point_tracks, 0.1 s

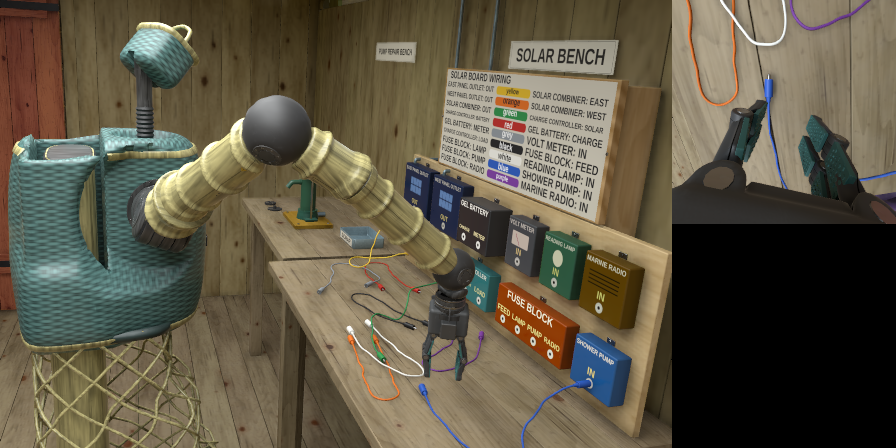R 232 308 1374, -3 94 35, 99 8 -13, 54. Base. Camera 726, 5 -97 -26
0: (447.3, 316.1, 1.332)
1: (425.1, 363.3, 1.378)
2: (459.4, 367.0, 1.369)
base: (0.000, 0.000, 0.000)

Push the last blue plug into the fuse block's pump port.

0: (435.5, 324.3, 1.348)
1: (412.7, 371.9, 1.388)
2: (445.9, 373.0, 1.392)
